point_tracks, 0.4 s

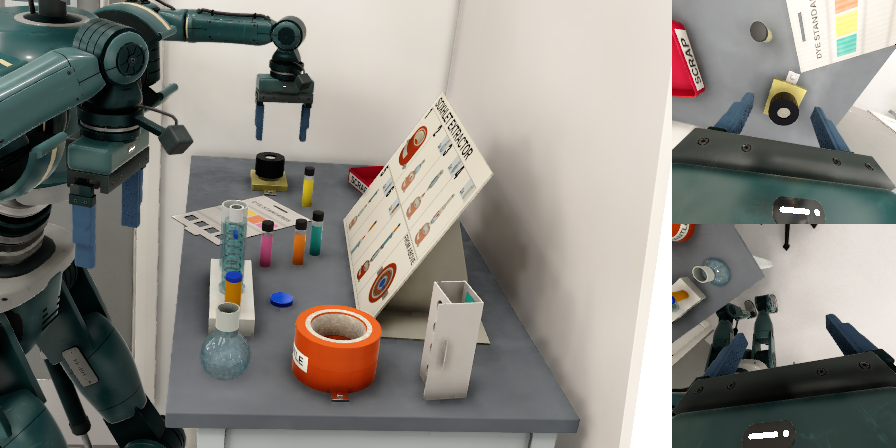R -256 13 1011, -11 92 39, -19 36 -91, 110. L -113 -185 1849, -10 92 38, -97 0 -25, 80. Base. Camera 1539, 10 -92 -39
0: (109.5, 132.6, 0.965)
1: (131.5, 213.9, 1.071)
2: (82.5, 256.9, 0.952)
10: (284.7, 76.2, 1.804)
11: (256.0, 132.7, 1.836)
12: (303.8, 134.0, 1.861)
base: (0.000, 0.000, 0.000)

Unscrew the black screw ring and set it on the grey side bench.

0: (109.3, 132.4, 0.966)
1: (131.3, 213.7, 1.071)
2: (82.3, 256.7, 0.953)
10: (278.5, 74.3, 1.846)
11: (250.4, 128.6, 1.884)
12: (297.7, 131.5, 1.899)
